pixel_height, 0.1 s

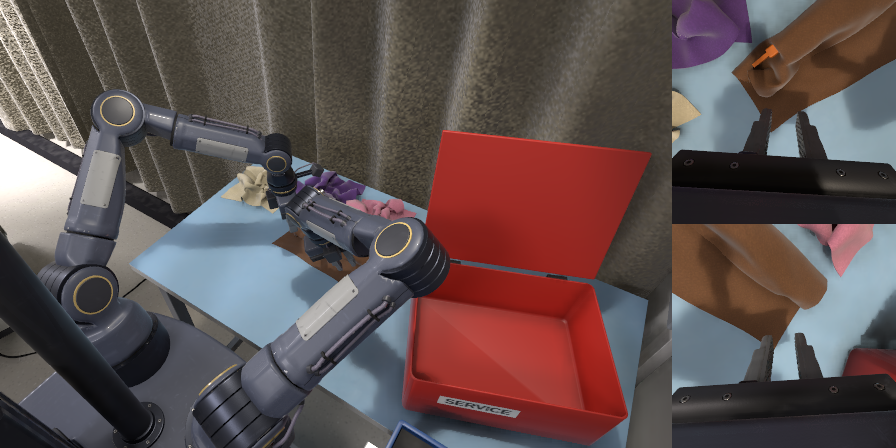R 23 805 650, 37 92 11, 92 -38 9, 23. L -114 787 769, 7 100 2, 28 0 -96, 27. Base. Camera 868, 0 72 70, 100 0 0

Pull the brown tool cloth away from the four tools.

R344264059500516509500 L288224074499484501500 B500500500
